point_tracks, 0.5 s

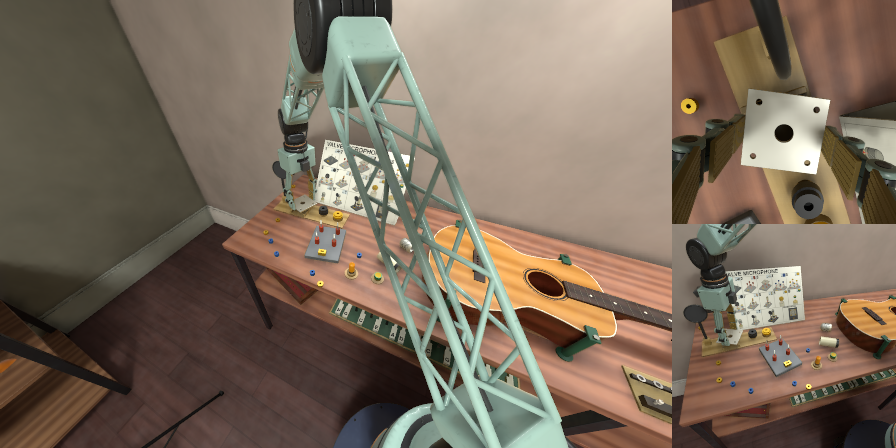R -151 -109 1007, 0 74 67, 75 -44 49, 94. Base. Head -5 42. Camera 653, 0 -74 -67
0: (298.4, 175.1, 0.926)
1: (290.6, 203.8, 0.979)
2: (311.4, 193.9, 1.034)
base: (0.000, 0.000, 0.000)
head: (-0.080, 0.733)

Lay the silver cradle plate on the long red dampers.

0: (306.7, 174.5, 0.837)
1: (296.7, 203.3, 0.904)
2: (321.4, 197.8, 0.931)
